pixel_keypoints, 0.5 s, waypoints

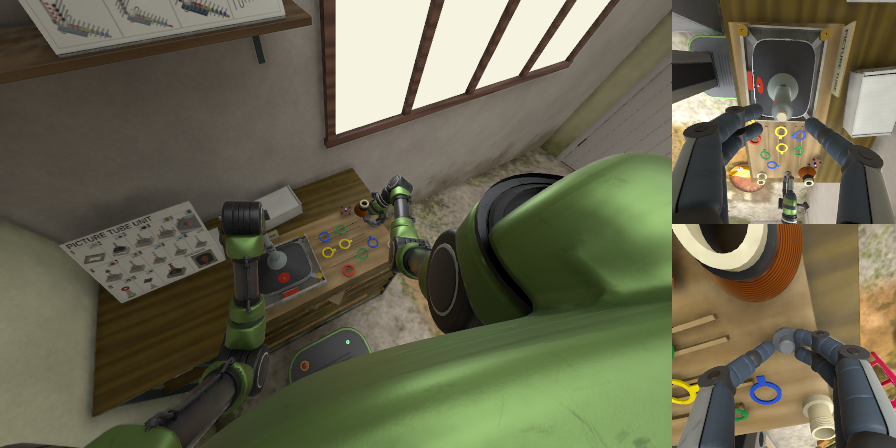R 181 -10 1055, 0 53 85, 97 -22 14, 21, tips 0 -19 145, 12 19 146, -12 19 147. L -223 48 702, 0 52 85, -37 -79 48, 46, tips 0 32 146, 12 -31 147, -12 -31 146. Base. Camera 1730, 0 -52 -85

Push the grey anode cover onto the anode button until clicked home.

R541473500534497501540495499t500504500i500495500m500495500 L416490500426511497431533503t500500500i500500500m500500501 B500500500
